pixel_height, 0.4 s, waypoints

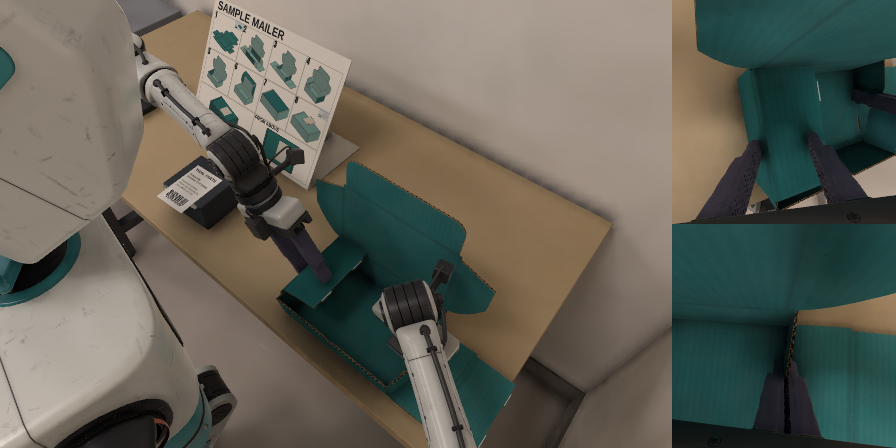R 147 773 337, 21 95 21, 70 0 -71, 2. L -44 702 452, 42 88 -22, 66 -46 -59, 57. Base. Camera 790, 0 78 62, 100 0 0

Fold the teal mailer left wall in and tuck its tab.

R417350003499499501498 L314278061524497529489 B500500500
